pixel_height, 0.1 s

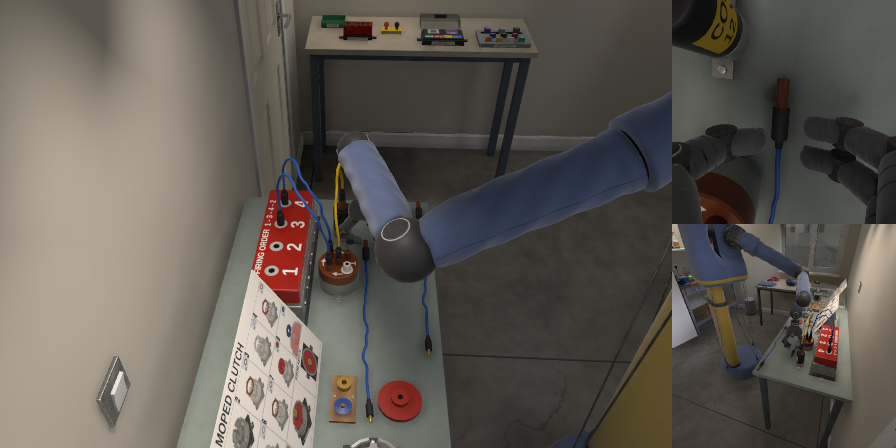R 79 1140 1202, 1 100 8, 100 -1 -1, 31, tips 0 -27 159, 15 26 160, -15 26 160. Base. Camera 1193, -1 66 75, 100 1 0

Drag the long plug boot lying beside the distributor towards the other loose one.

R365243050488499500499t500500500i500500500m500500500 B500500500
